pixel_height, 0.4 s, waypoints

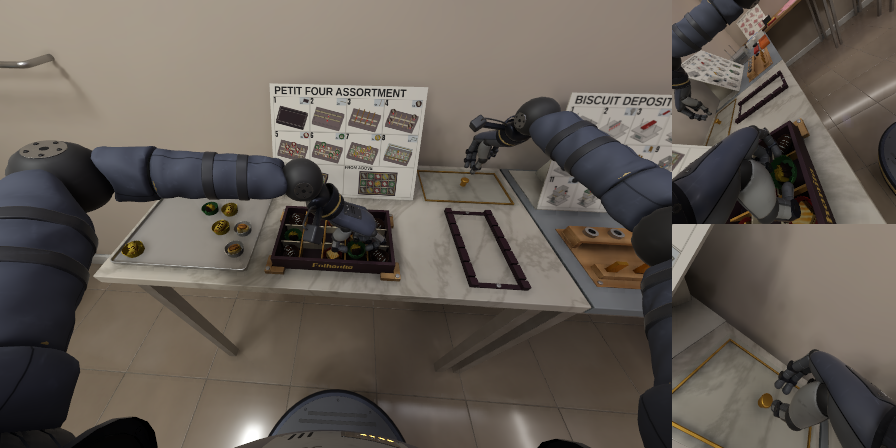R 404 408 596, 0 100 1, 7 -1 100, 14, tips 15 32 124, 24 62 125, 7 61 125, -10 40 66, -21 39 59. L 47 446 318, 0 100 0, -100 0 -5, 24, tips 17 -20 106, 17 -73 107, 6 -45 65, -10 -43 57, -22 -41 52. Base. Head 2 48. Camera 485, 0 74 67, 100 0 0

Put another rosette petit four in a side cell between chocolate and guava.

R471166077500500500499t500500500i501500500m500500500r500500500l500500500 L356251035500502500485t500498499i500503499m500500500r500500500l500500500 B500500500
